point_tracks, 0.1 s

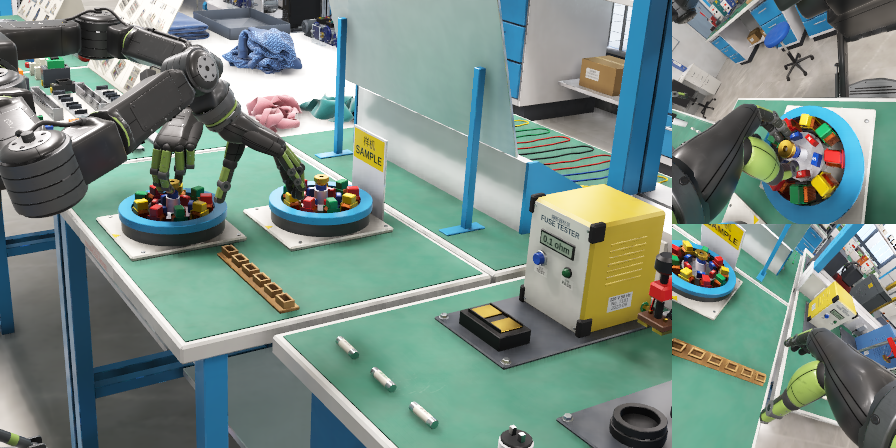R -121 -49 1539, -3 92 39, 93 -11 35, 96, tips 15 -12 123, 21 106 124, 4 106 125, -13 107 122, -28 104 102. L -302 -78 1840, -3 92 39, 30 -36 88, 37, tips 15 -20 124, 24 -73 125, 6 -72 125, -10 -41 63, -22 -40 56. Base. Camera 733, 3 -92 -38
0: (256.3, 115.9, 1.492)
1: (219.7, 194.8, 1.519)
2: (291.8, 187.1, 1.559)
3: (0.015, -0.012, 0.123)
4: (0.021, 0.106, 0.124)
5: (0.004, 0.106, 0.125)
6: (-0.013, 0.107, 0.122)
7: (-0.028, 0.104, 0.102)
10: (168.9, 118.2, 1.794)
11: (177.7, 175.9, 1.865)
12: (164.0, 186.0, 1.815)
13: (0.015, -0.020, 0.124)
14: (0.024, -0.073, 0.125)
15: (0.006, -0.072, 0.125)
16: (-0.010, -0.041, 0.063)
17: (-0.022, -0.040, 0.056)
base: (0.000, 0.000, 0.000)

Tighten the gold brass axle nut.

0: (256.4, 116.1, 1.492)
1: (219.8, 195.0, 1.518)
2: (291.9, 187.3, 1.559)
10: (168.7, 117.6, 1.794)
11: (170.8, 175.3, 1.865)
12: (171.1, 185.8, 1.813)
16: (-0.010, -0.042, 0.065)
17: (-0.021, -0.040, 0.058)
